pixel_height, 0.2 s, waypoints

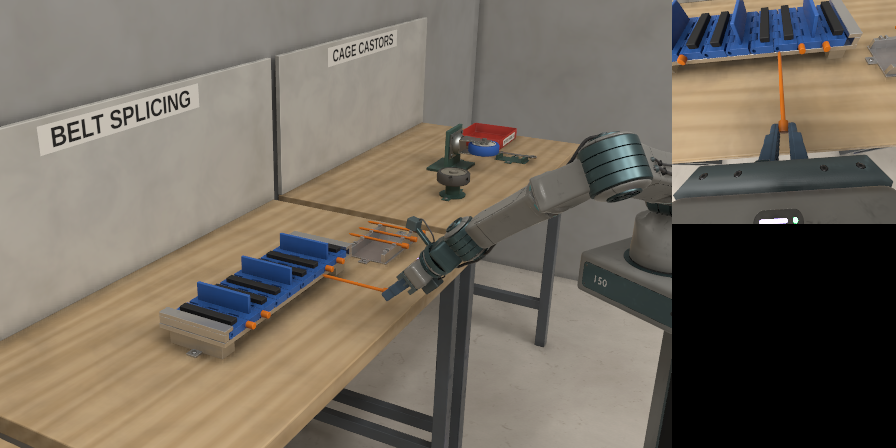R 119 743 1505, -62 70 36, 50 -1 87, 12. Base. Camera 802, 0 36 93, 100 0 0

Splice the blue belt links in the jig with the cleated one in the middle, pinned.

R385294053500500500488 B500500500
